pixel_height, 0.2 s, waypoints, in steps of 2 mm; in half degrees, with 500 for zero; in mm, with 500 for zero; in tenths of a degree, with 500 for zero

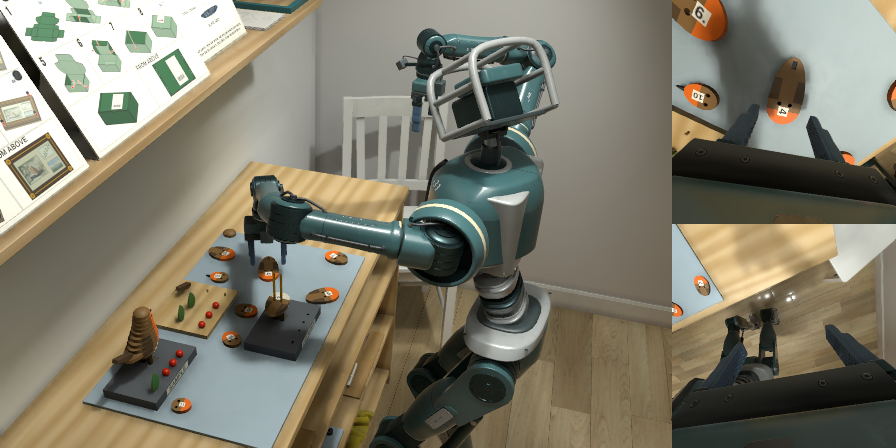R 253 792 1812, 0 100 0, 45 0 89, 110. L -154 1071 1544, 1 100 0, 100 -1 7, 67. Base. Camera 1979, 1 53 85, 100 -2 0

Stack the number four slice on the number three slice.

R423118594 L267260450501500500500 B500500500
